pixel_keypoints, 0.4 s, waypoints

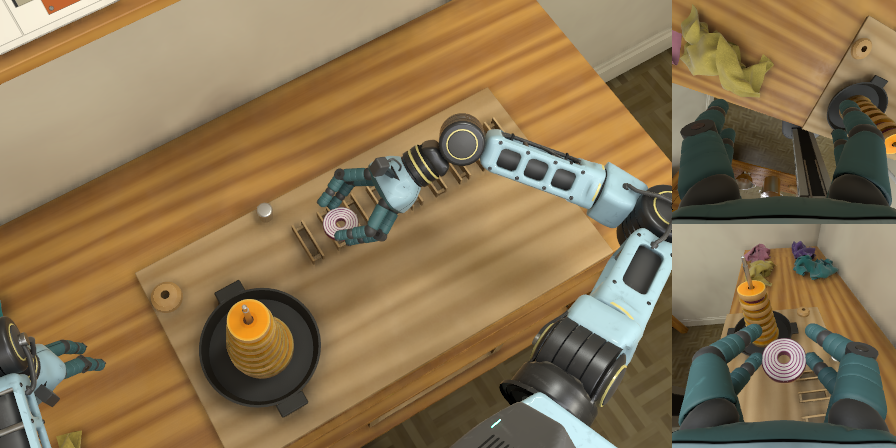R 5 -8 1265, -80 52 29, -41 -84 36, 44, tips 19 -30 131, 19 30 131, -19 32 131, -19 -32 131. L -381 229 1120, 2 39 92, 62 -72 30, 112, tips 19 66 131, 19 -66 131, -19 -66 131, -19 66 131. Base. Camera 1408, -2 -39 -92

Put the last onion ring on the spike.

R520461450466560449445502451t500500500i500500500m500484497r500516497 L187722500253695500183809500 B500500500
